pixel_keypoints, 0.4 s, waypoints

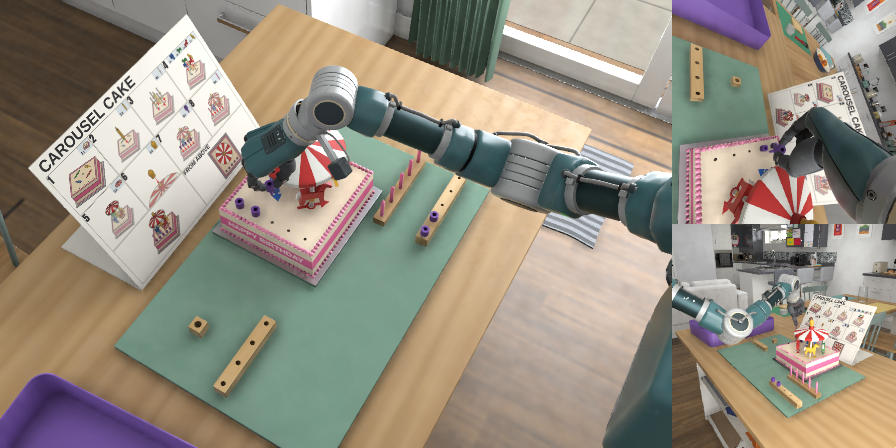R -109 -67 1194, -5 38 92, -95 26 -16, 2, tips 16 36 124, 16 61 125, 7 45 63, -10 42 56, -22 41 51. Base. Camera 1143, 0 -57 -82

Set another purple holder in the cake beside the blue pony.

R432428549439472544429476545t500510497i502490497m500500500r500500501l501499501 B500500500
